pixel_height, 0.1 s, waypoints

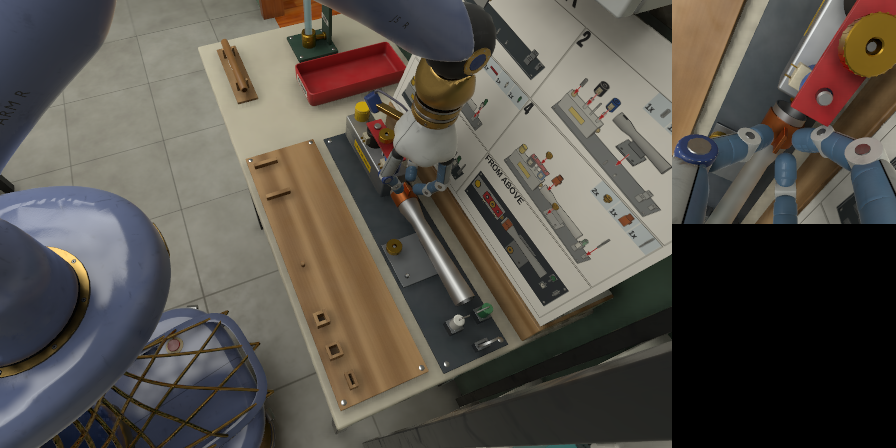R 127 521 376, -3 100 -1, 92 3 38, 17, tips 0 -18 146, 12 9 145, -12 9 145. Base. Camera 593, 2 87 50, 100 -2 0

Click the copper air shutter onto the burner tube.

R410164124512500470541t500480500i521510502m480510502 B500500500
